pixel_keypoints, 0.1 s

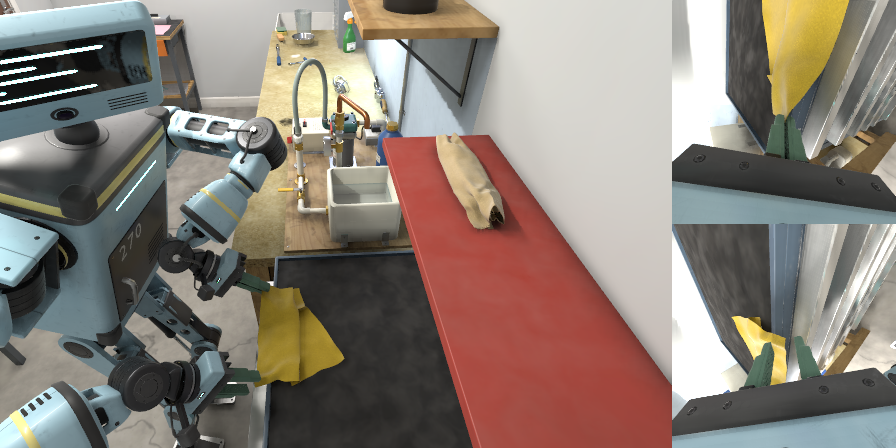R -169 305 739, 64 29 71, -62 74 25, 30. L -169 148 894, 80 41 43, -59 62 52, 2. Base. Camera 746, 0 -74 -67

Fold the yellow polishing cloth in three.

R357734502 L379566500426596498428591502 B500500500
